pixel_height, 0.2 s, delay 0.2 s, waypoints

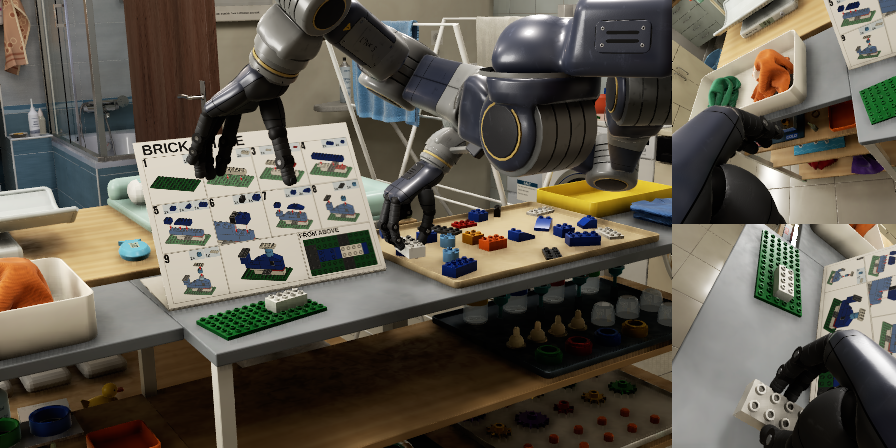R 118 405 1438, 0 100 0, -95 0 -32, 26, tips 15 25 124, 23 67 125, 6 67 125, -10 42 56, -22 41 51. L -110 195 1022, 0 100 0, 81 0 -58, 96, tips 15 12 123, 21 -106 124, 4 -106 125, -13 -107 122, -28 -104 102. Base. Camera 487, -1 25 97, 100 3 0

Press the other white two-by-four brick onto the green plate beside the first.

R370246082500536500485t502525492i499488496m500488496r499501499l501499501 L250171292500500500500 B500500500
